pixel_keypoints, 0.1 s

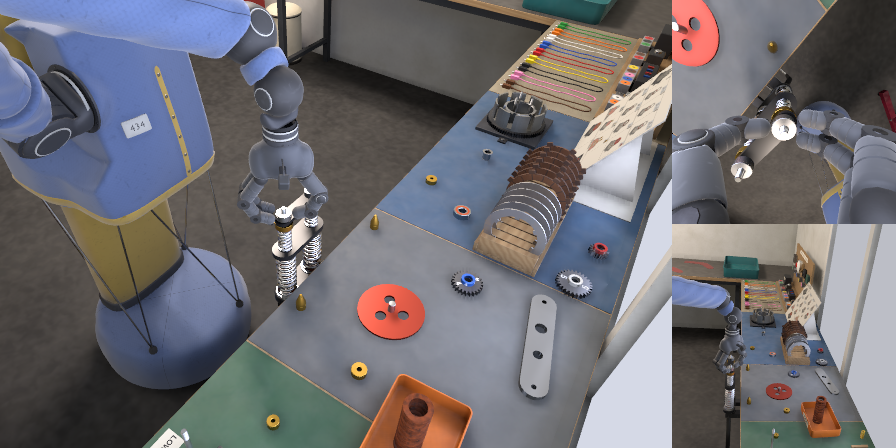R -100 -14 952, -4 73 68, -100 2 -8, 31, tips 0 -28 159, 15 26 160, -15 27 161. Base. Camera 782, 3 -73 -68

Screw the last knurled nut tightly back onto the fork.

R445411500462480509434493491t500500500i500500500m500501500 B500500500
